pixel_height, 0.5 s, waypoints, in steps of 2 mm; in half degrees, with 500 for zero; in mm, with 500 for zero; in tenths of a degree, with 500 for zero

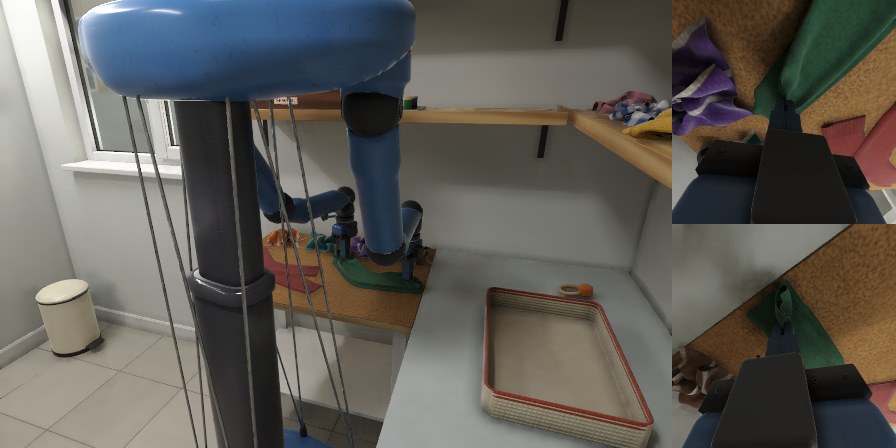R 228 634 1214, 0 100 0, -67 0 -74, 4. L 22 636 1403, -1 100 0, -66 -1 -75, 3. Base. Camera 1460, -1 35 94, 100 2 0

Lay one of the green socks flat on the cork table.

R408278403500500500497 L346256402500500500499 B500500500
